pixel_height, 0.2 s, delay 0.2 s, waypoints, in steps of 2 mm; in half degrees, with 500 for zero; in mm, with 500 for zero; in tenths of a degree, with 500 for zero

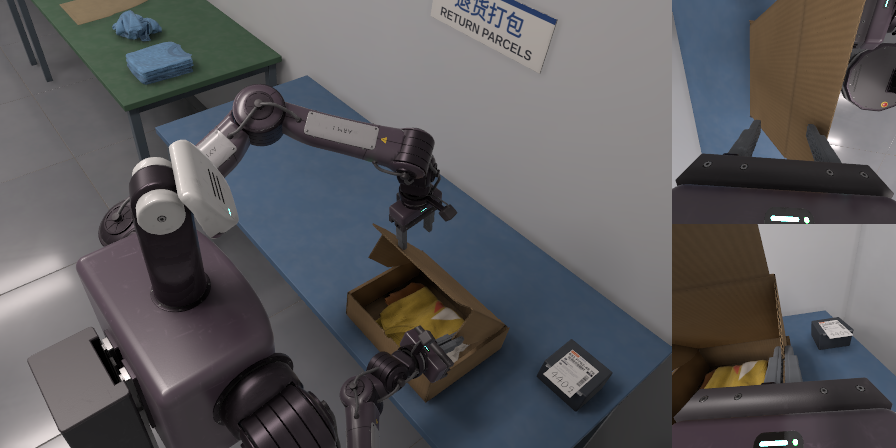R 305 1049 713, 80 23 55, 56 4 -83, 3. L 210 893 883, 14 98 11, -79 17 -59, 65. Base. Camera 2042, 2 70 71, 100 -4 0

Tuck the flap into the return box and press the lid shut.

R455338497500500501501 L408244563501501496501 B500500500
